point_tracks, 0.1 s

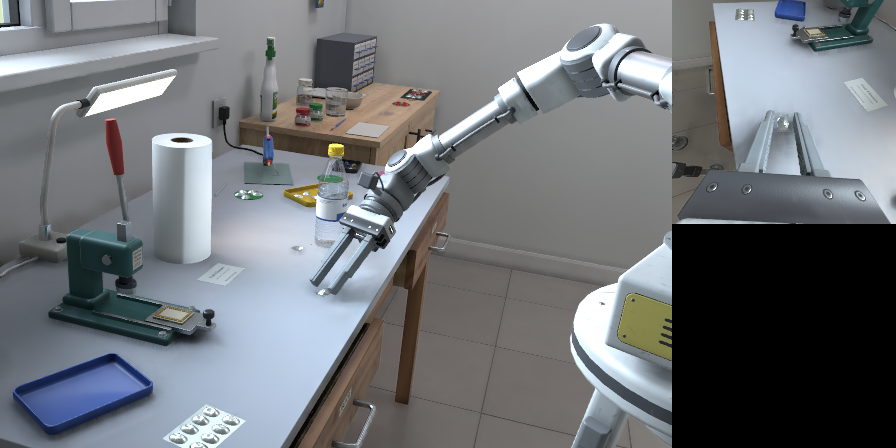R -15 91 1113, -57 74 -37, -76 -28 59, 27. Camera 494, 7 -93 -35
0: (367.5, 224.5, 1.158)
1: (336.9, 285.9, 1.100)
2: (314.5, 275.9, 1.127)

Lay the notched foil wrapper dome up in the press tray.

0: (367.3, 226.2, 1.159)
1: (336.7, 287.6, 1.101)
2: (314.4, 277.6, 1.128)
